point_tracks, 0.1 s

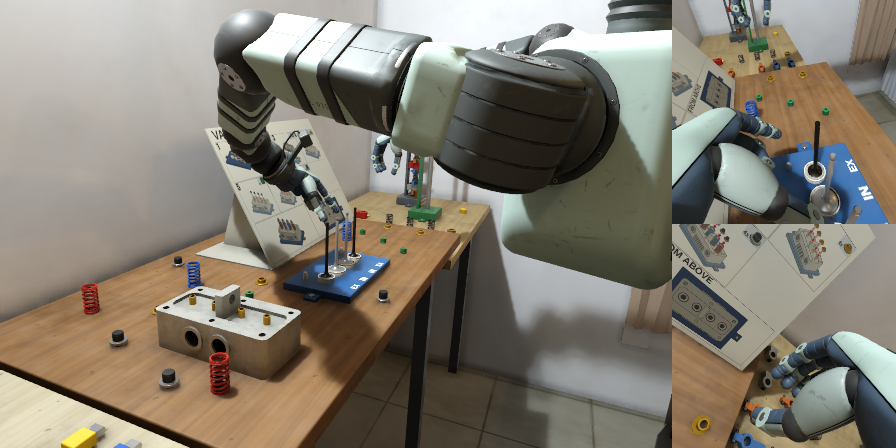R 127 -138 1211, -3 96 27, -78 -19 59, 30, tips 13 18 105, 18 61 105, 3 61 105, -10 61 102. L -12 -22 923, 59 81 1, -22 17 -96, 60, tips 12 10 103, 13 -89 104, 6 -36 62, -8 -34 55. Base. Camera 350, 3 -96 -27
0: (388.7, 119.5, 1.178)
1: (394.0, 169.5, 1.196)
2: (377.3, 167.0, 1.225)
3: (0.013, 0.018, 0.105)
4: (0.018, 0.061, 0.105)
5: (0.003, 0.061, 0.105)
6: (-0.010, 0.061, 0.102)
10: (291.3, 161.2, 0.923)
11: (323.4, 214.9, 0.885)
12: (333.2, 208.8, 0.962)
13: (0.012, 0.010, 0.103)
14: (0.013, -0.089, 0.104)
15: (0.006, -0.036, 0.062)
16: (-0.008, -0.034, 0.055)
base: (0.000, 0.000, 0.000)

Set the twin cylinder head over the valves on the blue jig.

0: (388.6, 119.5, 1.178)
1: (394.0, 169.5, 1.196)
2: (377.3, 167.0, 1.225)
10: (289.9, 160.7, 0.909)
11: (320.4, 216.8, 0.875)
12: (330.3, 210.4, 0.948)
13: (0.013, 0.007, 0.104)
14: (0.013, -0.081, 0.105)
